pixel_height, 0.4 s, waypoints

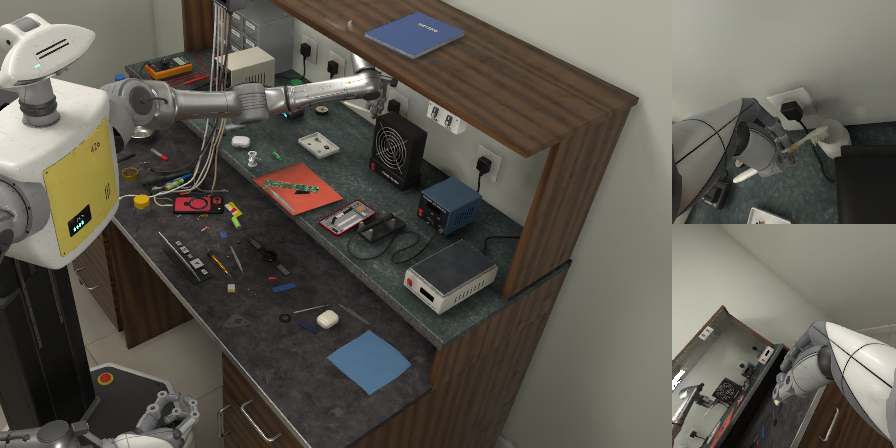R -195 1091 789, 29 0 96, 96 0 -29, 0, tips 18 41 122, 19 62 124, 7 47 80, -11 44 72. L 209 1051 1818, 2 100 -2, -33 -1 -94, 6, tips 17 -39 134, 25 -61 136, 7 -60 135, -11 -60 131. Base. Camera 1341, 5 63 77, 100 -9 0

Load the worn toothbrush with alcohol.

R181396250500500500500t501505500i501495499m500500500r500500500 L380117274501498500494t496478491i498513495m499507497r500503499
